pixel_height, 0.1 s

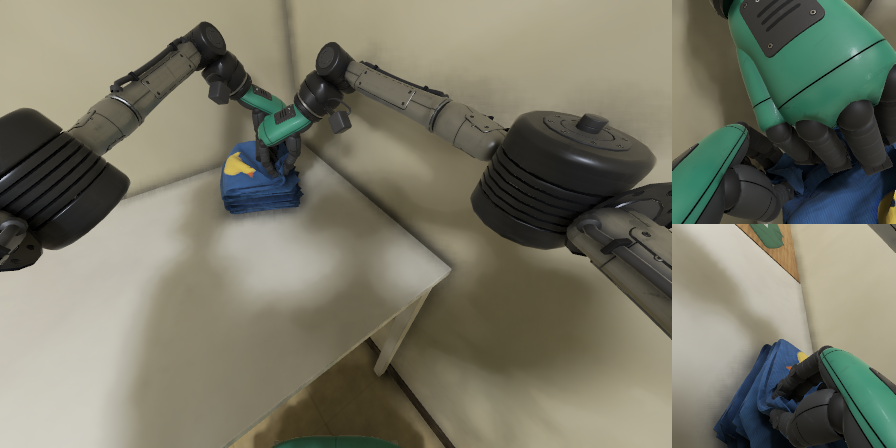R -116 316 446, -13 98 14, -97 -10 -23, 4, tips 15 39 124, 21 58 125, 4 57 125, -13 51 122, -28 54 109. L -145 317 543, -12 99 10, -95 -8 -30, 0, tips 16 -45 121, 21 -60 125, 5 -60 124, -12 -56 122, -28 -57 109. Base. Head 0 34. Camera 408, 0 74 68, 100 0 0

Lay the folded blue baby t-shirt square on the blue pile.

R282171086500500498496t501510497i500493498m500498499r500500500l500501500 L275146086500501500499t501488494i499512496m500504498r500500500l500500500 B500500500
